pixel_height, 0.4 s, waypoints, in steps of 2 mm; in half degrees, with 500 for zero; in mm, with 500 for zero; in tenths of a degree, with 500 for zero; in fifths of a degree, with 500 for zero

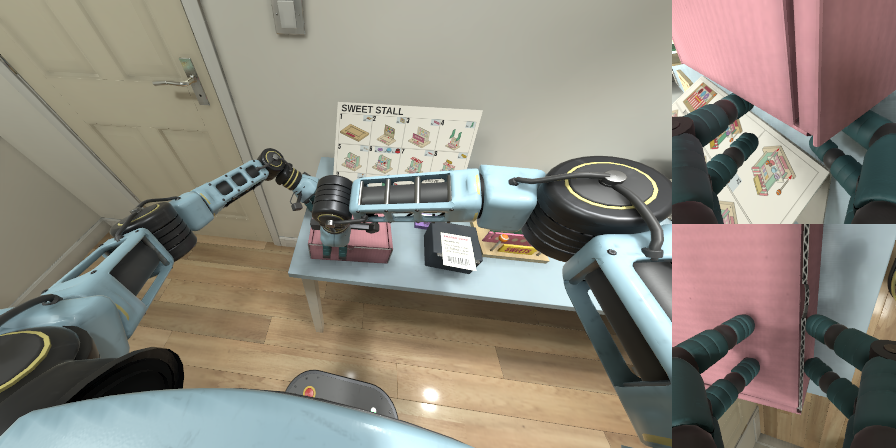R 2 477 331, 2 95 30, -8 30 -95, 34, tips 19 -28 131, 19 22 129, -19 23 130, -19 -27 130. L -10 509 489, 77 64 -5, -63 76 14, 40, tips 19 28 131, 19 -28 131, -19 -28 131, -19 28 131. Base. Head 12 51. Camera 1310, 0 78 63, 100 0 0

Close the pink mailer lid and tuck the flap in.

R336241412499500500501t500502501i500503502m500503502r500502501 L332204400500500500501t500501500i500500500m500500500r500500500 B500500500 E500500
